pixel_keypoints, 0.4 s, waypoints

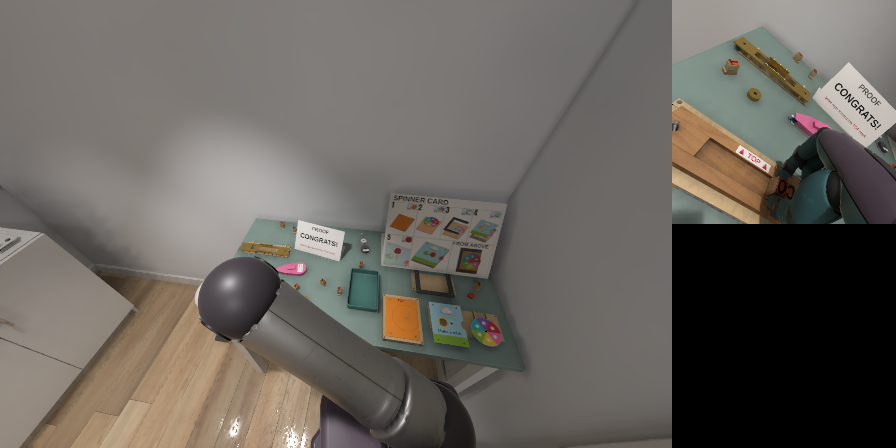R -259 269 825, 0 72 70, 18 -68 71, 8, tips 15 30 124, 16 61 126, 7 45 62, -10 42 56, -22 42 51. Base. Head -2 44. Camera 809, 0 -72 -70

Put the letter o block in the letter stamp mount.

R417585500423620495428605504t500494500i499507500m500499507r501497503l500500503
